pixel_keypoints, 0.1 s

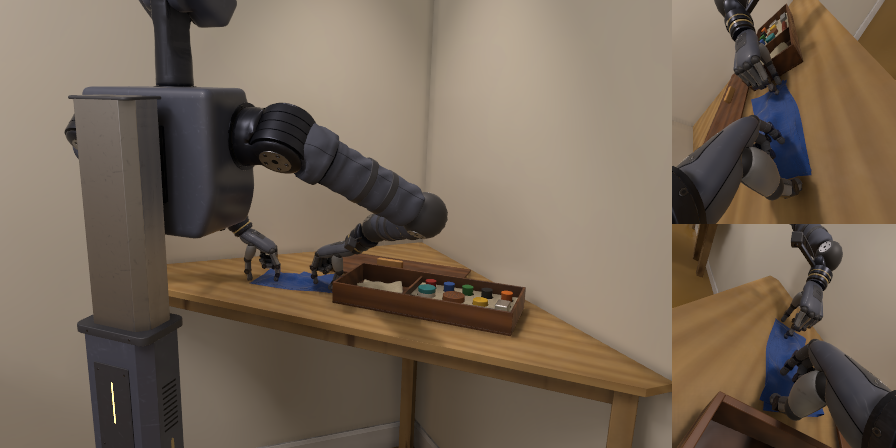R -34 158 1591, -21 92 33, -86 -33 38, 18, tips 15 23 124, 15 69 126, 7 43 74, -10 41 66, -21 39 60. L -205 147 1653, -1 97 24, -99 -3 11, 39, tips 15 -10 125, 15 -84 125, 7 -43 74, -10 -40 66, -21 -39 60. Base. Camera 550, 1 -97 -24

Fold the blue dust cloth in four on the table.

R495525501494590500479581502t500499501i500500500m500500500r500500500l501500499 L426517501418578500435578501t500500500i501502500m500500500r500500500l500500500 B500500500
